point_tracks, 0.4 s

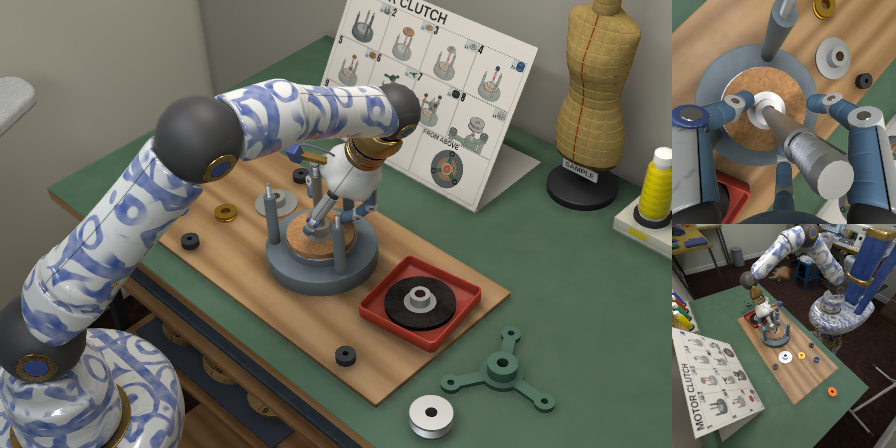R -17 -21 1516, -37 51 78, 49 -61 63, 59, tips 0 -43 147, 30 18 146, -30 18 146. Base. Camera 1872, -5 -75 -66
0: (354.0, 165.4, 1.423)
1: (310.5, 225.1, 1.491)
2: (336.1, 194.0, 1.541)
3: (0.000, -0.043, 0.147)
4: (0.030, 0.018, 0.146)
5: (-0.030, 0.018, 0.146)
base: (0.000, 0.000, 0.000)

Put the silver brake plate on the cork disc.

0: (353.9, 162.7, 1.420)
1: (310.9, 221.9, 1.489)
2: (335.5, 192.3, 1.536)
3: (0.000, -0.036, 0.147)
4: (0.030, 0.018, 0.147)
5: (-0.030, 0.018, 0.147)
